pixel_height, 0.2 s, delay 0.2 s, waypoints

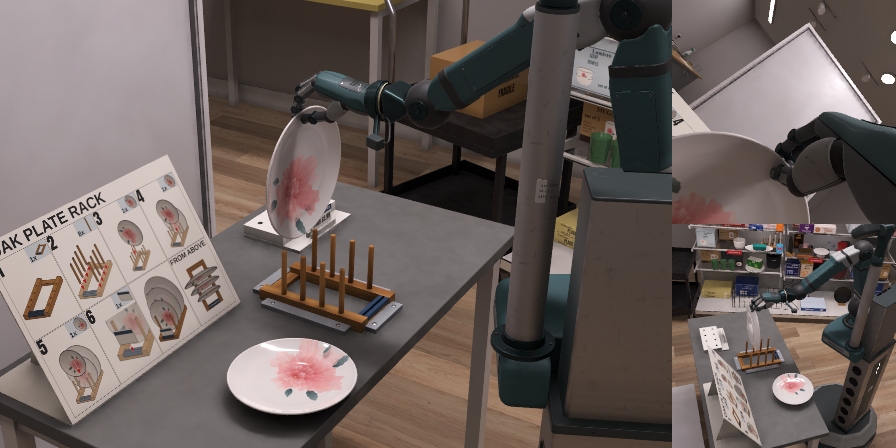R -50 580 1550, -56 69 46, -64 -71 29, 0, tips 17 46 122, 25 59 125, 8 58 124. Base. Camera 939, 0 45 89, 100 0 0

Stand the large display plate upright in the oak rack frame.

R307122346500500500500t503529483i496484493m497487493 B500500500
